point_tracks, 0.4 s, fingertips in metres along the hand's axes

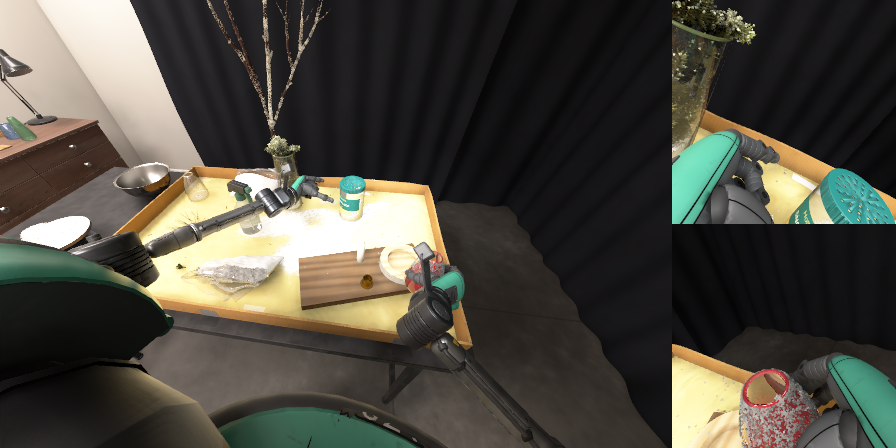R 215 113 533, -9 -6 99, 99 -7 8, 68, tips 15 6 124, 21 87 125, 4 91 125, -13 88 122, -28 84 109. L -36 -117 761, 87 11 48, 30 67 -68, 72, tips 15 12 123, 15 -105 124, 6 -44 74, -10 -40 66, -21 -39 60. Base. Head 20 44. Camera 592, 0 -72 -70
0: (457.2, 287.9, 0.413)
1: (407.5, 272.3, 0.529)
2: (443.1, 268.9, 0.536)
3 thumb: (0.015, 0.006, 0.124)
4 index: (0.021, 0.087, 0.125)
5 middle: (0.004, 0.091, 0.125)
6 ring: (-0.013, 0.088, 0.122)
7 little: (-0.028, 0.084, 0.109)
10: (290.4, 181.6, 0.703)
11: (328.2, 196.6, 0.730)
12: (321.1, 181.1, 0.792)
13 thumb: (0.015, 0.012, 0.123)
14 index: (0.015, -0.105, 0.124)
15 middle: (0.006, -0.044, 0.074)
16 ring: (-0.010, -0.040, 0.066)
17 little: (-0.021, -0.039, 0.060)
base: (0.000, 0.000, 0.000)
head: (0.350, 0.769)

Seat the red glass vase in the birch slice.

0: (457.3, 287.9, 0.413)
1: (410.6, 272.0, 0.529)
2: (440.2, 269.2, 0.535)
3 thumb: (0.016, 0.030, 0.122)
4 index: (0.020, 0.074, 0.125)
5 middle: (0.005, 0.082, 0.125)
6 ring: (-0.012, 0.084, 0.122)
10: (290.4, 181.6, 0.703)
11: (328.2, 196.5, 0.730)
12: (321.1, 181.1, 0.792)
